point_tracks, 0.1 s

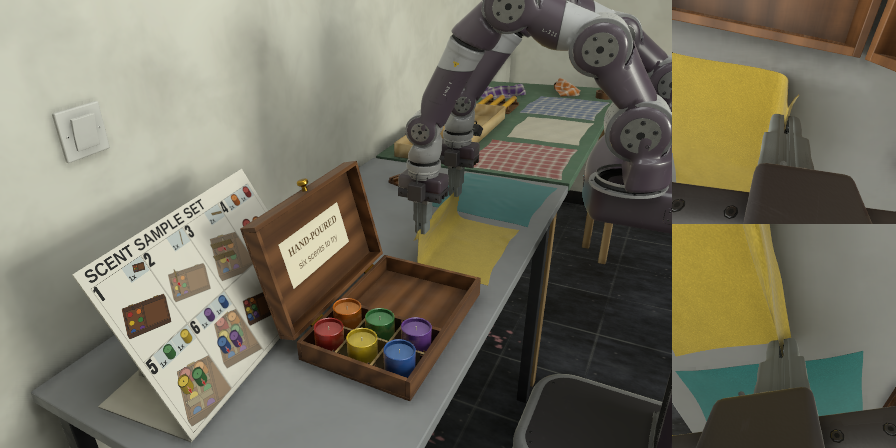R 296 -84 1372, 5 89 45, -85 -19 48, 2. L 189 5 1210, 5 89 45, -85 -19 48, 2. Base. Camera 650, -6 -89 -45
0: (456.6, 142.9, 1.318)
1: (458.7, 189.9, 1.367)
2: (450.1, 188.4, 1.378)
10: (422.5, 174.3, 1.156)
11: (416.9, 224.4, 1.215)
12: (426.2, 226.4, 1.205)
base: (0.000, 0.000, 0.000)

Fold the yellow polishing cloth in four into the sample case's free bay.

0: (465.7, 142.5, 1.306)
1: (467.7, 190.0, 1.355)
2: (459.1, 188.6, 1.365)
10: (432.4, 174.3, 1.143)
11: (426.7, 225.1, 1.202)
12: (436.1, 227.0, 1.192)
